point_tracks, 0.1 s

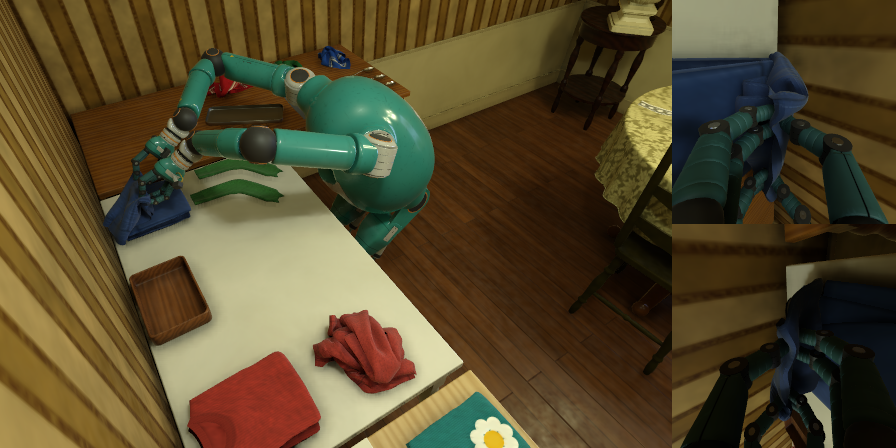R -621 -148 1371, -65 76 3, 48 38 79, 3, tips 0 -1 144, 12 21 144, -12 17 146. L -570 -83 1299, -75 65 13, -47 -39 -79, 0, tips 0 3 143, 12 -16 144, -12 -13 148. Base. Camera 958, -1 -71 -71
0: (161.0, 146.5, 1.368)
1: (133.3, 174.1, 1.362)
2: (139.4, 177.5, 1.380)
3: (0.000, -0.001, 0.144)
4: (0.012, 0.021, 0.144)
5: (-0.012, 0.017, 0.146)
10: (170.9, 168.1, 1.283)
11: (139.6, 193.5, 1.291)
12: (145.3, 196.5, 1.307)
13: (0.000, 0.003, 0.143)
14: (0.012, -0.016, 0.144)
15: (-0.012, -0.013, 0.148)
base: (0.000, 0.000, 0.000)

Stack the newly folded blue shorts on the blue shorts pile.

0: (169.2, 147.8, 1.386)
1: (142.0, 175.1, 1.380)
2: (147.2, 178.1, 1.396)
3: (0.000, 0.024, 0.126)
4: (0.012, 0.006, 0.139)
5: (-0.012, -0.008, 0.136)
10: (179.4, 169.3, 1.302)
11: (148.3, 194.3, 1.308)
12: (153.6, 197.3, 1.324)
13: (0.000, -0.021, 0.127)
14: (0.012, -0.003, 0.139)
15: (-0.012, 0.015, 0.134)
